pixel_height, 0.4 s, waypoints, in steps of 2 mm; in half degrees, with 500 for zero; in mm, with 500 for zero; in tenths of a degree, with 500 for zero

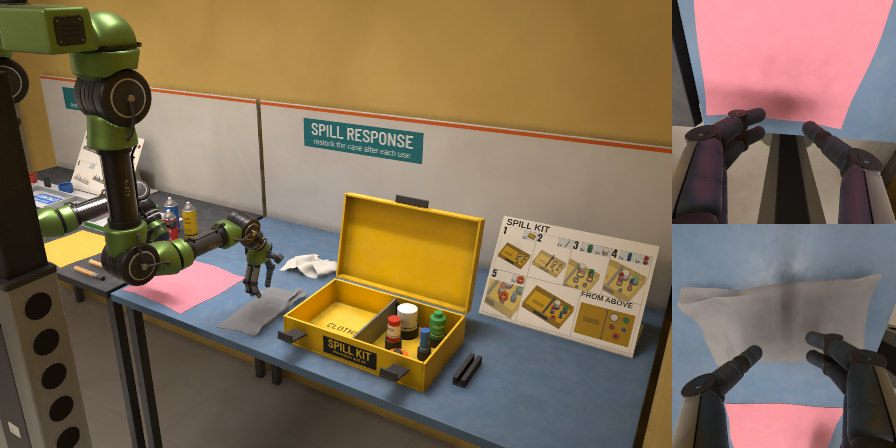R -231 838 1570, 0 100 0, -45 0 -89, 47, tips 0 -33 145, 12 32 146, -12 32 146. L -555 809 1666, 0 100 0, 84 0 -54, 40, tips 0 29 145, 12 -28 146, -12 -28 147. Base. Camera 1736, 0 38 93, 100 1 0

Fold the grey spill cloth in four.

R263306418500501500501t500500500i500500500m500500500 L160265464500500500499t500500500i500499500m500499500 B500500500
